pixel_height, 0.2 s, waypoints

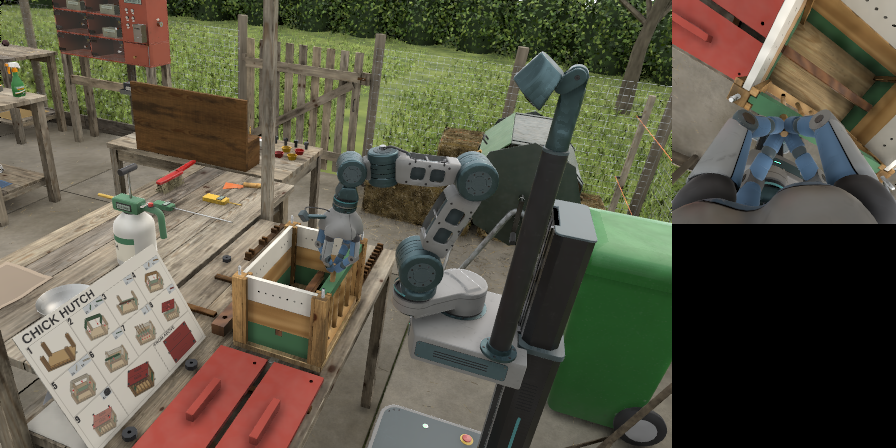R 48 673 1099, -8 100 -1, 54 5 84, 7, tips 0 -13 156, 13 0 156, 0 13 157, -13 0 156. Base. Camera 950, 4 45 89, 100 -8 0

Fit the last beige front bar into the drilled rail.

R332270256500500500493t500521487i466500474m500465474r533500475 B500500500
